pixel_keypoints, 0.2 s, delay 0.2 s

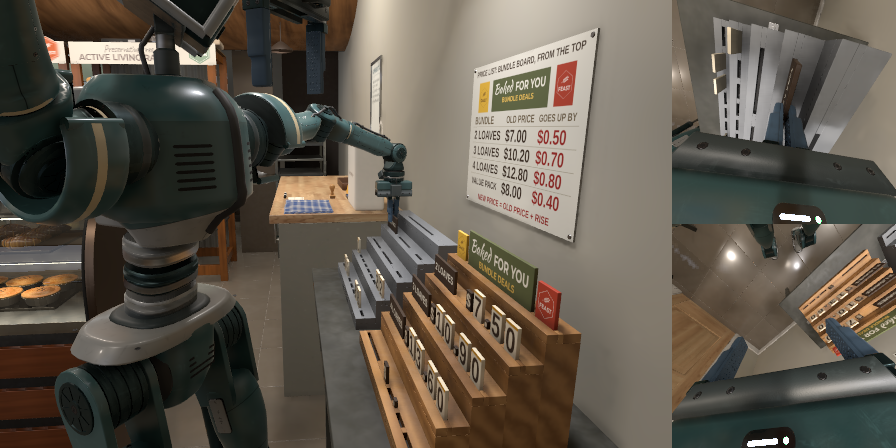R -52 -168 508, 0 98 22, 42 -20 89, 110. L 183 -19 1406, 0 98 21, 100 -2 9, 5. Base. Camera 1288, 0 -98 -22

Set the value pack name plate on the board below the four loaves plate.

R452128500 L556421492558477491554477492
